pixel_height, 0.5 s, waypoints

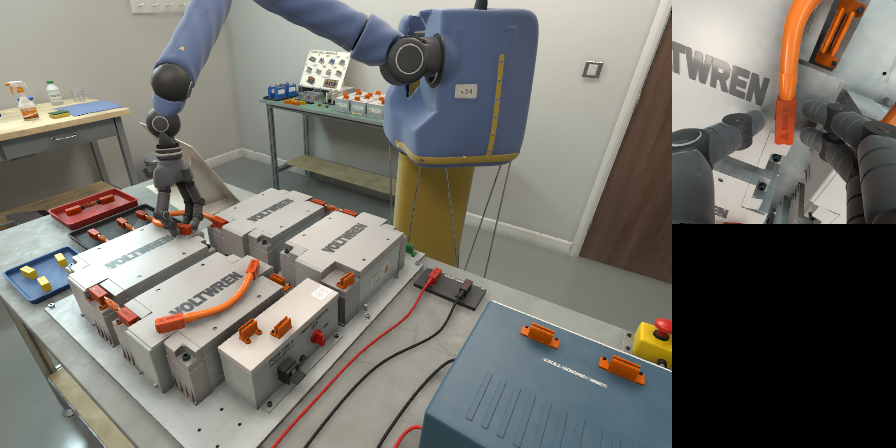R -407 511 883, 4 98 -18, 35 15 92, 35, tips 0 -30 177, 15 27 177, -15 28 178. Base. Camera 538, 0 50 87, 100 0 0

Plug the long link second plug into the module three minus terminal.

R181225025500500500483t500511500i500494501m500492500 B500500500
